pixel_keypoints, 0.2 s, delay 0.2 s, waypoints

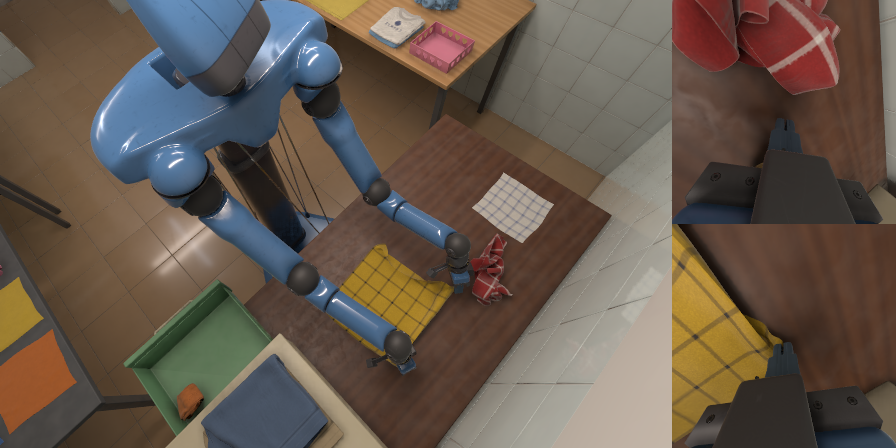R 213 443 1101, 21 53 82, 43 70 -57, 2. L 420 223 1184, 24 71 66, 2 68 -73, 2. Base. Camera 1232, -8 -42 -90

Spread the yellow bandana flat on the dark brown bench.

R555675459558690457561695461 L615546457618582465616577459 B500500500
